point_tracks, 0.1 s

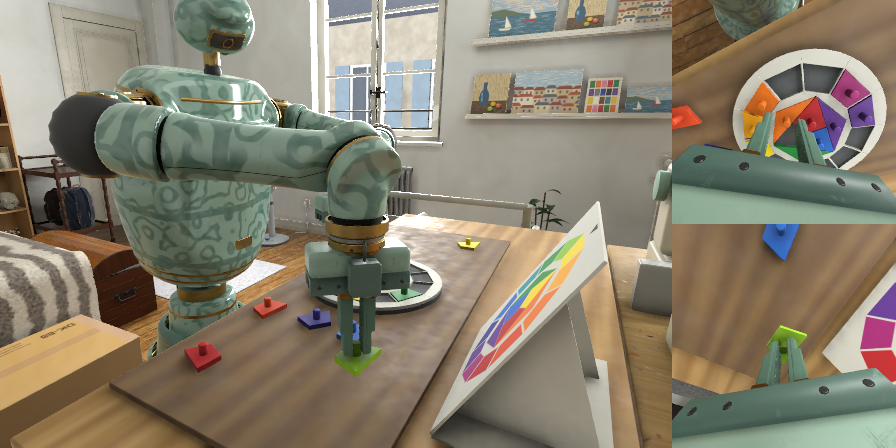R 24 140 477, 1 97 25, 98 -5 18, 11. L 18 59 818, 0 97 25, 92 -10 38, 32. Base. Camera 1143, -1 -96 -26
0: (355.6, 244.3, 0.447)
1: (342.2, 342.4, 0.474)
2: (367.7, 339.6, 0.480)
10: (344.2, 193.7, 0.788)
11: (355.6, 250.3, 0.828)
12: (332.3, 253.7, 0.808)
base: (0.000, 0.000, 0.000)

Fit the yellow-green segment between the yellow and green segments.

0: (364.8, 228.7, 0.505)
1: (356.0, 315.2, 0.537)
2: (371.0, 315.4, 0.536)
10: (356.5, 187.9, 0.853)
11: (366.1, 240.5, 0.894)
12: (344.8, 243.4, 0.874)
